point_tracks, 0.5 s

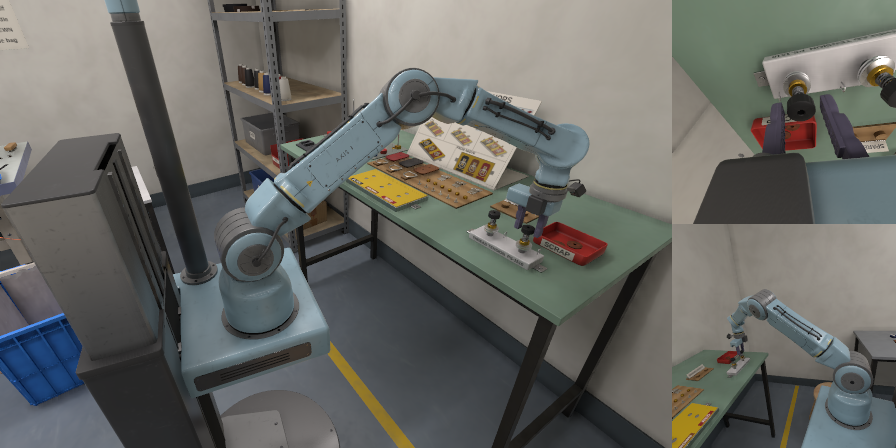R 453 15 817, 3 86 51, -55 -41 72, 36. Base. Camera 1386, -3 -86 -52
0: (549.6, 181.0, 0.755)
1: (547.2, 235.1, 0.796)
2: (523.5, 224.5, 0.837)
base: (0.000, 0.000, 0.000)

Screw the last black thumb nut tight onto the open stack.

0: (548.7, 177.3, 0.771)
1: (545.3, 223.6, 0.837)
2: (523.8, 227.0, 0.828)
